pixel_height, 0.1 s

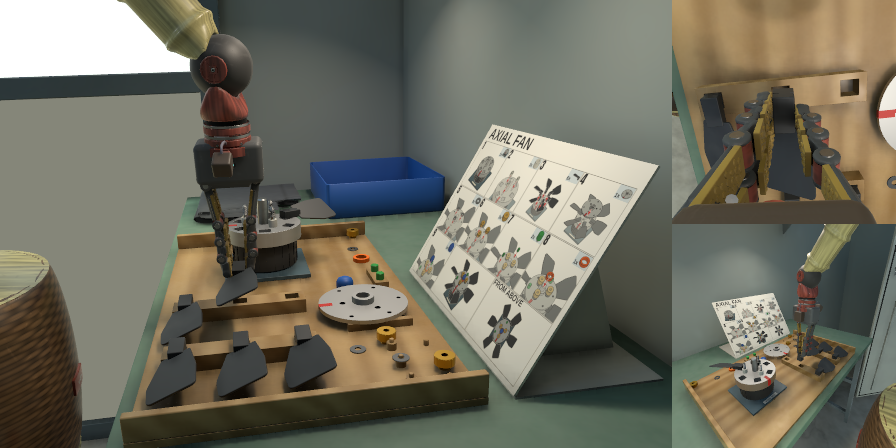R -154 284 816, -1 100 8, 99 0 11, 19. Base. Camera 387, -1 28 96, 100 3 0

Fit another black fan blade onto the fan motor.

R240232134499536501492 B500500500
